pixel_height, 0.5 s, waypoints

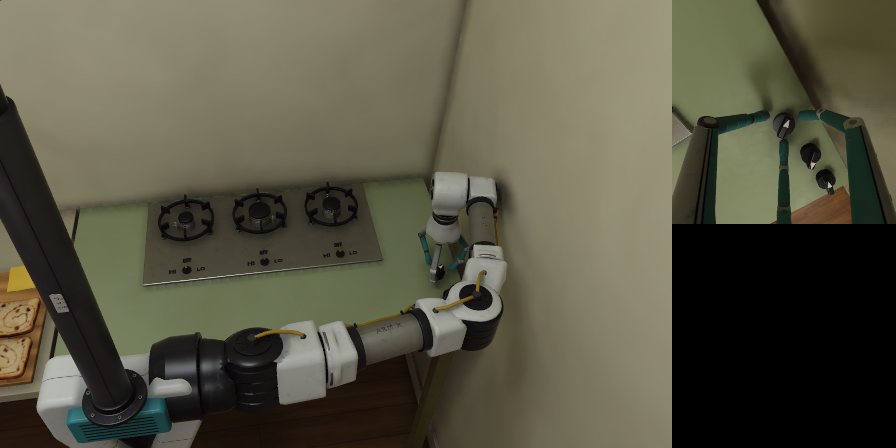R 298 1205 950, 8 100 2, 61 -3 -79, 50, tips 0 -32 199, 28 16 200, -27 15 199. Base. Camera 1227, 2 74 67, 100 -3 0

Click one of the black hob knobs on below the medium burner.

R437271012499500500488t500506500i494496500m506497500 B500501500
